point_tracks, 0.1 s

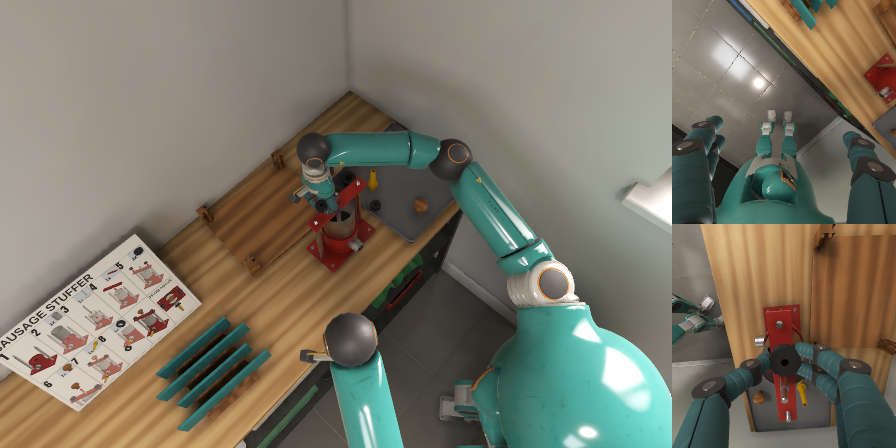R -36 -48 1155, 5 46 89, -70 -62 36, 23, tips 0 -21 145, 12 20 147, -12 19 146. L 33 265 820, 6 46 89, 7 -89 46, 126, tips 0 75 145, 12 -74 147, -12 -74 147. Base. Camera 2076, -6 -46 -88
0: (316.9, 178.6, 1.049)
1: (326.7, 209.2, 1.147)
2: (315.1, 199.1, 1.163)
3: (0.000, -0.021, 0.145)
4: (0.012, 0.020, 0.147)
5: (-0.012, 0.019, 0.146)
10: (351.5, 355.0, 0.714)
11: (355.0, 328.5, 0.854)
12: (351.1, 411.7, 0.787)
13: (0.000, 0.075, 0.145)
14: (0.012, -0.074, 0.147)
15: (-0.012, -0.074, 0.147)
base: (0.000, 0.000, 0.000)

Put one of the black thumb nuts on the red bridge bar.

0: (317.1, 179.4, 1.049)
1: (324.8, 208.5, 1.150)
2: (317.0, 201.9, 1.160)
3: (0.000, -0.001, 0.137)
4: (0.012, 0.002, 0.140)
5: (-0.012, 0.005, 0.141)
10: (351.5, 355.0, 0.714)
11: (355.0, 328.5, 0.854)
12: (351.1, 411.6, 0.787)
